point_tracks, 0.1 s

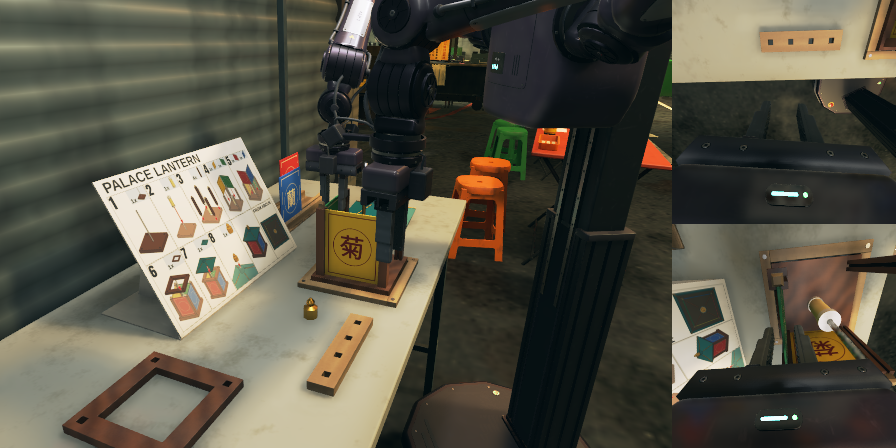R -5 -44 1009, -1 93 38, 93 15 -33, 26. L 74 31 634, -2 93 37, 46 -32 83, 34. Base. Camera 1295, 2 -93 -37
0: (333.3, 147.8, 0.964)
1: (322.9, 201.1, 1.017)
2: (342.7, 204.0, 1.002)
10: (395.4, 159.4, 0.590)
11: (396.5, 238.8, 0.657)
12: (381.9, 253.3, 0.612)
base: (0.000, 0.000, 0.000)

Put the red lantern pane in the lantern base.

0: (333.3, 131.3, 0.955)
1: (322.8, 186.0, 1.008)
2: (342.9, 188.6, 0.993)
10: (395.5, 159.3, 0.590)
11: (396.6, 238.8, 0.657)
12: (382.0, 253.3, 0.612)
